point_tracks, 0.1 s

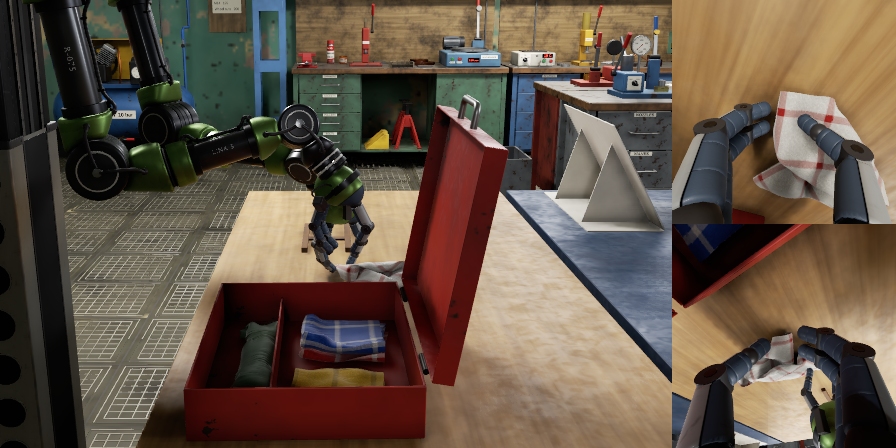R 13 39 1459, 7 91 42, -93 -10 36, 30, tips 0 -24 145, 12 23 146, -12 23 147. L 8 80 1656, 0 96 27, 91 -11 41, 29, tips 0 24 146, 12 -23 146, -12 -23 146. Base. Camera 545, 0 -96 -27
0: (337.7, 183.8, 1.409)
1: (354.6, 245.6, 1.450)
2: (329.6, 242.7, 1.468)
3: (0.000, -0.024, 0.145)
4: (0.012, 0.023, 0.146)
5: (-0.012, 0.023, 0.147)
10: (339.0, 205.4, 1.624)
11: (349.7, 259.5, 1.666)
12: (328.3, 262.7, 1.646)
13: (0.000, 0.024, 0.146)
14: (0.012, -0.023, 0.146)
15: (-0.012, -0.023, 0.146)
base: (0.000, 0.000, 0.000)

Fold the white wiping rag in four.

0: (337.7, 183.8, 1.409)
1: (354.7, 245.6, 1.450)
2: (329.6, 242.7, 1.468)
3: (0.000, -0.024, 0.146)
10: (339.5, 206.3, 1.624)
11: (350.2, 260.3, 1.666)
12: (328.7, 263.5, 1.646)
14: (0.012, -0.023, 0.147)
15: (-0.012, -0.023, 0.147)
